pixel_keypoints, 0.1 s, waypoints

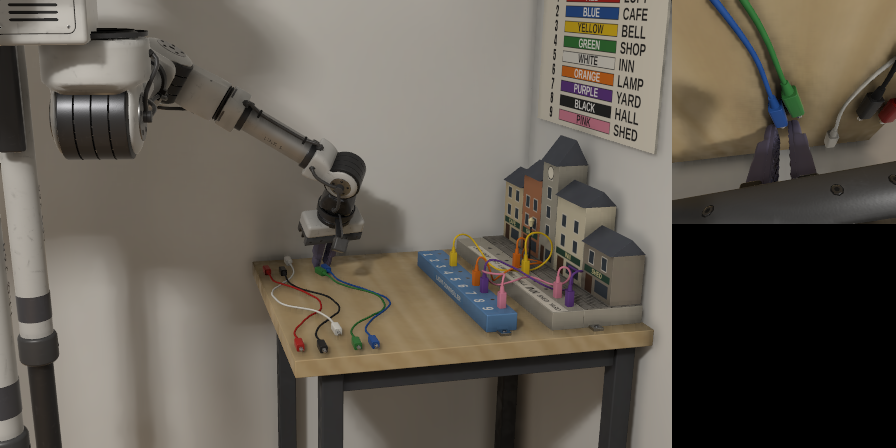R -27 70 1701, -19 70 69, -93 10 -36, 11. Base. Camera 517, 0 -97 -25

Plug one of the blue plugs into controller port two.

R496488500489552499479554502 B500500500
